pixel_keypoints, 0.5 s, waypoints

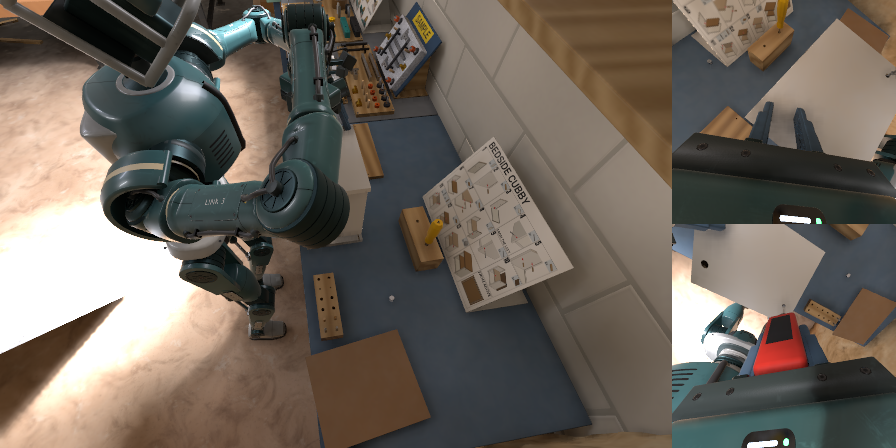R -48 -183 647, -1 55 84, 76 55 -35, 42. L 15 -267 873, 41 83 37, -78 53 -34, 30. Base. Camera 1712, 1 -53 -85

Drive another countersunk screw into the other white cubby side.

R474296517470367508484380521 L488298507498366509511355509 B500500500
